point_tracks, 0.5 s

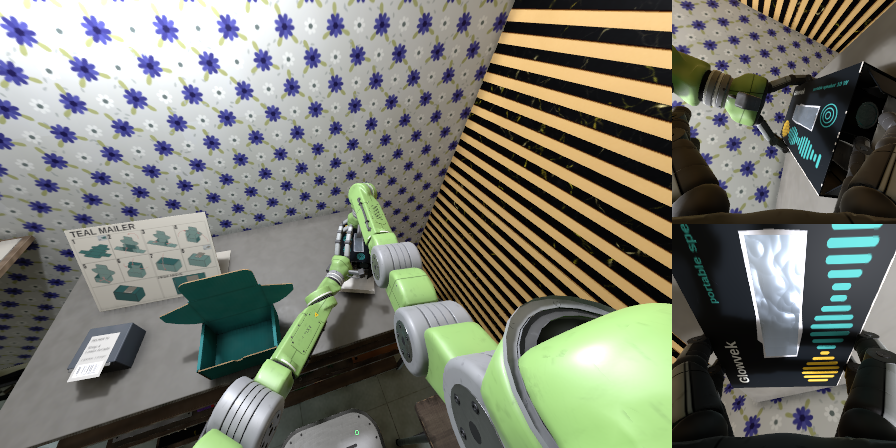R 92 47 955, 1 57 82, -100 -5 5, 126, tips 18 -77 143, 18 77 144, -18 76 145, -18 -77 144. L 68 87 829, 44 -55 71, 27 83 48, 126, tips 19 101 127, 18 -100 130, -18 -102 129, -18 93 137. Base. Camera 1580, 0 -71 -70
0: (358.8, 217.3, 0.856)
1: (373.9, 235.0, 0.951)
2: (339.6, 233.1, 0.958)
3: (0.018, -0.077, 0.143)
4: (0.018, 0.077, 0.144)
5: (-0.018, 0.076, 0.145)
6: (-0.018, -0.077, 0.144)
10: (339.5, 269.2, 0.744)
11: (357.6, 261.4, 0.864)
12: (348.6, 230.5, 0.793)
13: (0.019, 0.101, 0.127)
14: (0.018, -0.100, 0.130)
15: (-0.018, -0.102, 0.129)
16: (-0.018, 0.093, 0.137)
base: (0.000, 0.000, 0.000)

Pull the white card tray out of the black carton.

0: (359.3, 218.5, 0.859)
1: (374.0, 236.1, 0.954)
2: (340.4, 234.4, 0.961)
3: (0.018, -0.069, 0.146)
4: (0.018, 0.057, 0.150)
5: (-0.017, 0.038, 0.153)
6: (-0.017, -0.038, 0.152)
10: (340.3, 275.3, 0.732)
11: (357.6, 270.9, 0.854)
12: (350.9, 237.7, 0.796)
14: (0.018, -0.102, 0.129)
15: (-0.018, -0.103, 0.128)
16: (-0.018, 0.116, 0.110)
